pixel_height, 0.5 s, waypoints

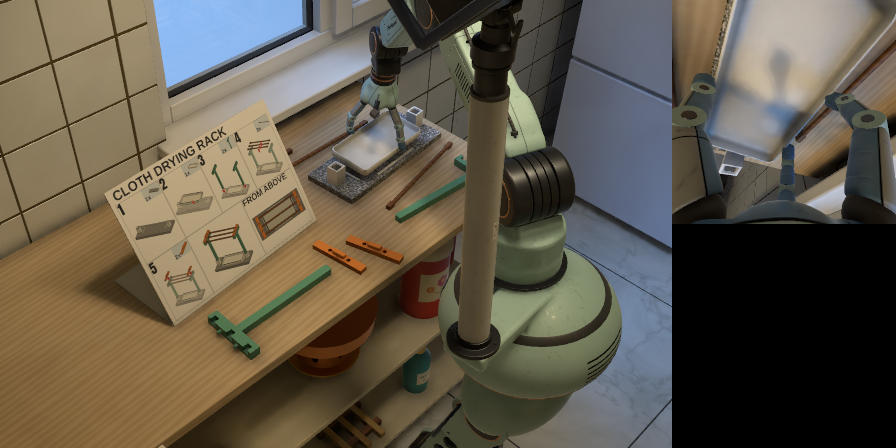R 95 1220 1696, -9 99 7, -75 -12 65, 118, tips 0 -87 145, 45 34 149, -46 34 149. Base. Camera 1289, 0 67 74, 100 0 0

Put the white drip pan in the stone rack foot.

R372130062496500500486t500523506i493487500m508486500 B500500500
